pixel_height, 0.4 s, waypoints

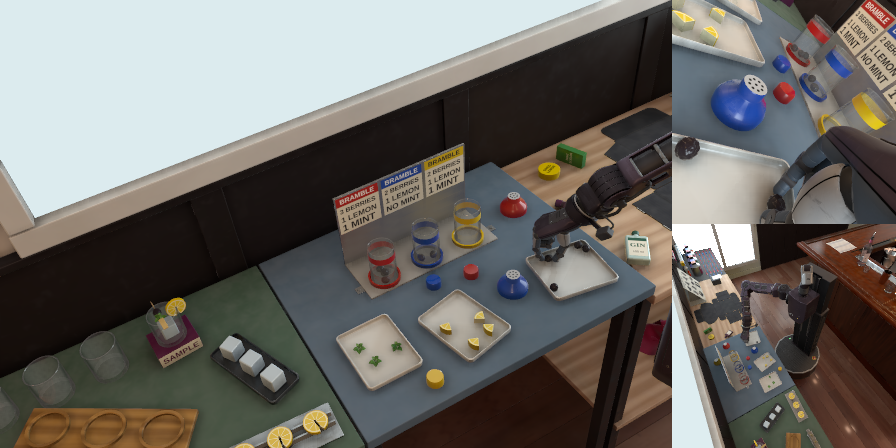R 296 948 943, 1 100 0, -96 0 26, 6, tips 13 26 104, 13 52 106, 5 37 60, -8 34 53, -17 33 48. Base. Camera 966, -9 64 76, 99 14 0

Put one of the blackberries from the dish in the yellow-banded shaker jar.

R547250033499500501494t500506499i501495499m500500499r500500499l500500500 B500500500
